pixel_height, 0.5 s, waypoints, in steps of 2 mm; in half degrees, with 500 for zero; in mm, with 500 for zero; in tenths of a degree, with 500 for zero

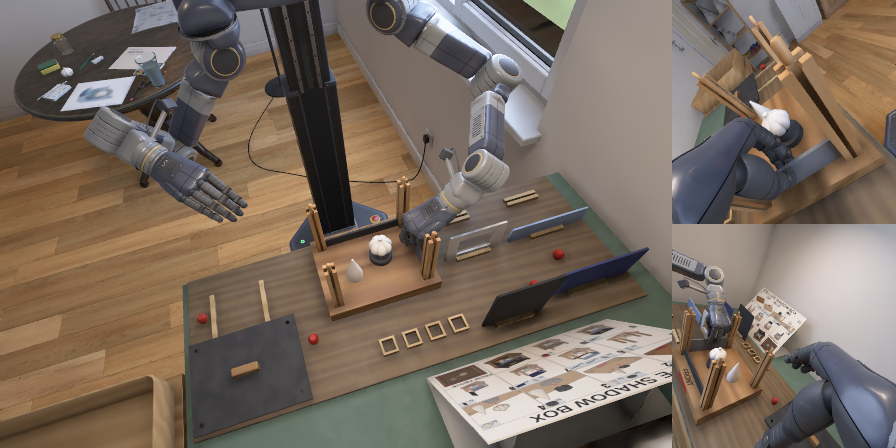R -290 552 482, 41 91 -2, 73 -34 -60, 96, tips 15 -12 123, 21 106 124, 4 106 125, -13 107 122, -28 104 102. L 100 764 499, -7 100 0, 96 6 27, 2, tips 16 -39 125, 23 -55 126, 7 -55 125, -10 -43 56, -22 -42 51. Base. Camera 1708, -10 80 59, 99 12 0

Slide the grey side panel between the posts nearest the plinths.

R225199578 L416225496500500499518t500509500i500491500m500491500r500504504l500500503 B500500500
